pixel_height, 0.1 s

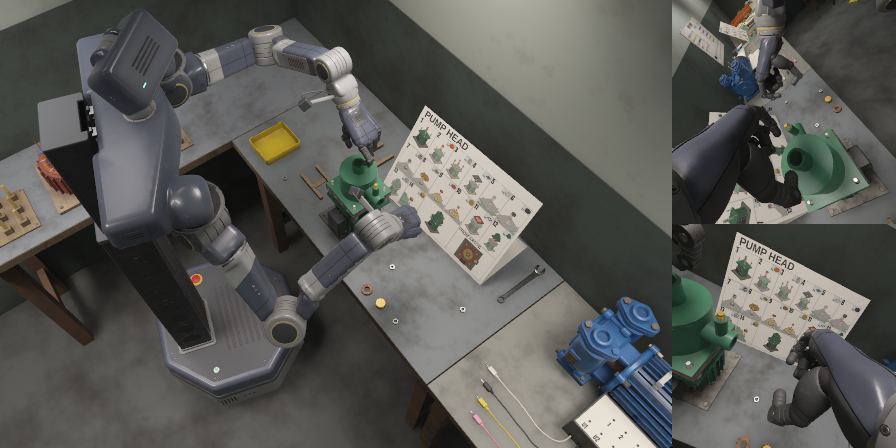R 103 1228 728, -15 97 21, 82 0 58, 23, tips 16 21 107, 17 73 108, 6 44 74, -10 40 66, -22 39 60. L 18 1153 897, 1 100 0, -57 0 82, 33, tips 16 -14 110, 16 -81 112, 6 -43 78, -10 -40 66, -21 -39 59. Base. Camera 1466, -3 86 52, 100 3 0

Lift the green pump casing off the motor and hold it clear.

R392227238500500500501t500500501m500500500l500500500 L357155313500500500545t499521514i504478513m499456546r500500499l500500500 B500500500
